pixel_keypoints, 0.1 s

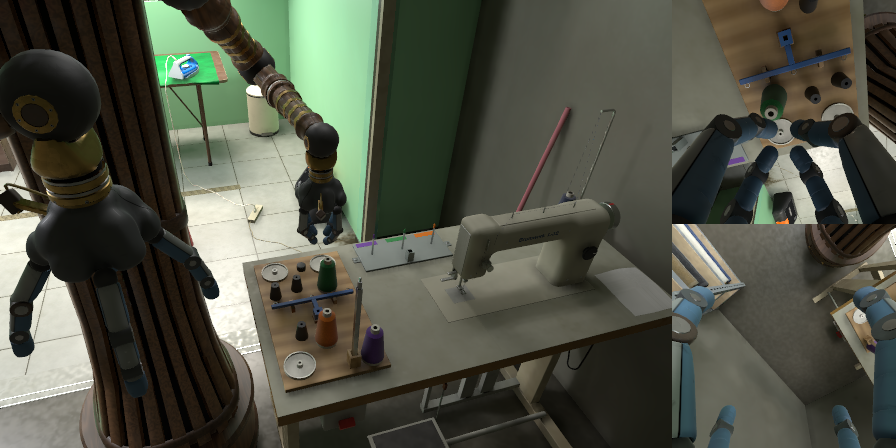R -266 112 604, -3 80 60, 89 -24 37, 195, tips 0 -110 179, 109 0 179, 0 109 179, -109 0 179. L -42 28 1307, -3 80 60, -69 42 -59, 28, tips 0 24 179, 24 0 179, 0 -24 179, -24 0 179. Base. Camera 1010, 3 -80 -60

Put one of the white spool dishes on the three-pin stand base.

R262520501190676501373595500 L485464525477524522492511525t500501501i500500500m500500500r500500500 B500500500
